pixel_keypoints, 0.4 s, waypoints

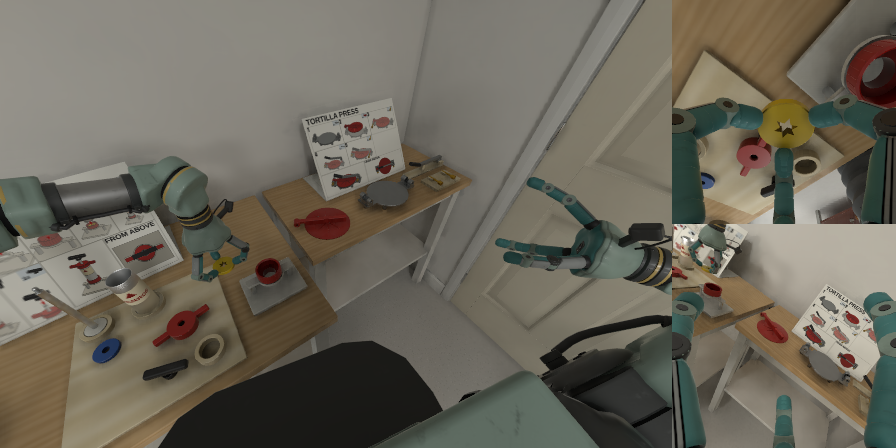R 323 8 432, -84 -32 43, 54 -55 64, 142, tips 0 -82 147, 71 41 147, -71 41 147. L -274 100 587, 1 72 69, 97 -18 18, 43, tips 0 31 133, 25 -14 132, -25 -14 132. Base. Camera 575, 0 -72 -69

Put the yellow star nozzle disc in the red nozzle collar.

R767542499675548499681471499 L415495492437547491417553495t500497499i496502498m505502498 B500500500
